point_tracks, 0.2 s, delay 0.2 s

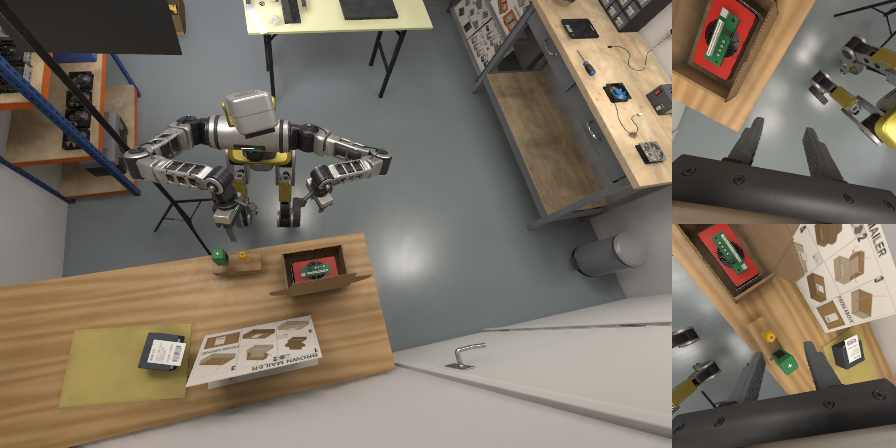R -319 24 1014, 0 69 72, -13 72 -68, 50. L -70 -78 1191, -13 34 93, -51 -83 23, 50. Base. Camera 1377, 13 -34 -93
0: (226.5, 202.9, 0.927)
1: (239.5, 222.5, 1.038)
2: (231.9, 238.5, 0.990)
10: (318.9, 188.4, 1.079)
11: (311.8, 194.9, 1.199)
12: (321.0, 210.0, 1.183)
base: (0.000, 0.000, 0.000)

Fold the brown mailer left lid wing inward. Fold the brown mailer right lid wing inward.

0: (226.8, 202.9, 0.927)
1: (239.7, 222.6, 1.038)
2: (232.2, 238.5, 0.990)
10: (319.0, 188.5, 1.079)
11: (311.9, 194.9, 1.199)
12: (321.1, 210.0, 1.183)
base: (0.035, 0.004, 0.229)
